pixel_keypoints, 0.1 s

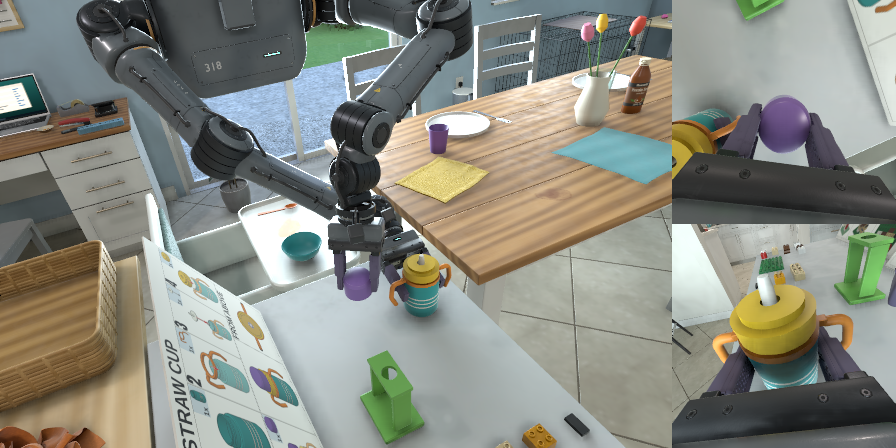R 169 124 846, 39 71 -59, -92 29 -26, 70. L 41 108 798, 5 94 34, -97 -4 23, 52. Camera 651, -10 -82 -56

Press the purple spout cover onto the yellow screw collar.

R556526500601582499566601502 L542465490529559482563555498
